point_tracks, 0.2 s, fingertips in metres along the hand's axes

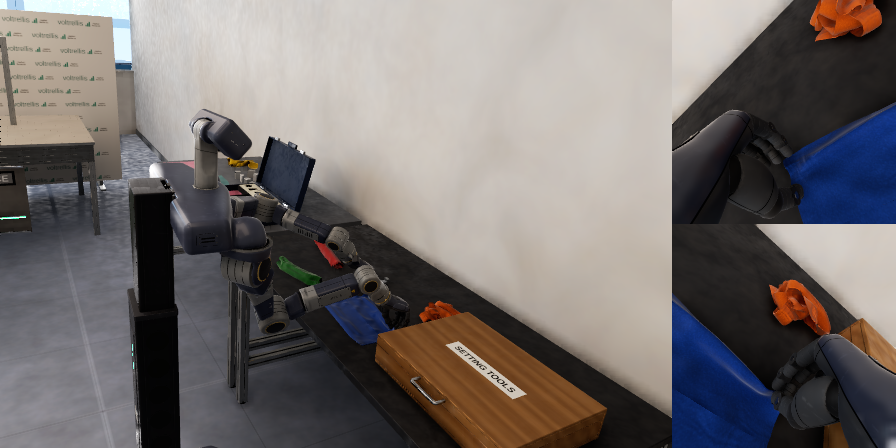R 185 330 1758, 0 92 39, 87 -19 45, 0, tips 16 43 123, 21 57 125, 5 55 124, -12 51 121, -28 53 109. L 97 243 1980, -8 93 35, -91 7 -40, 32, tips 15 -23 125, 21 -71 126, 4 -71 125, -13 -71 122, -28 -73 109. Base. Camera 1799, 8 -93 -35
0: (393.2, 292.2, 1.712)
1: (389.2, 325.2, 1.754)
2: (394.2, 323.4, 1.763)
3 thumb: (0.016, 0.043, 0.123)
4 index: (0.021, 0.057, 0.125)
5 middle: (0.005, 0.055, 0.124)
6 ring: (-0.012, 0.051, 0.121)
7 little: (-0.028, 0.053, 0.109)
10: (364.8, 259.5, 1.938)
11: (355.0, 290.1, 1.969)
12: (367.8, 288.4, 1.990)
13 thumb: (0.015, -0.023, 0.125)
14 index: (0.021, -0.071, 0.126)
15 middle: (0.004, -0.071, 0.125)
16 ring: (-0.013, -0.071, 0.122)
17 little: (-0.028, -0.073, 0.109)
base: (0.000, 0.000, 0.000)

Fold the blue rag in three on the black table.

0: (393.2, 292.2, 1.712)
1: (389.2, 325.1, 1.754)
2: (394.2, 323.4, 1.763)
3 thumb: (0.017, 0.056, 0.117)
4 index: (0.020, 0.046, 0.121)
5 middle: (0.005, 0.051, 0.122)
10: (364.1, 262.3, 1.941)
11: (354.5, 292.8, 1.973)
12: (367.3, 291.0, 1.994)
14 index: (0.021, -0.070, 0.126)
17 little: (-0.028, -0.072, 0.109)
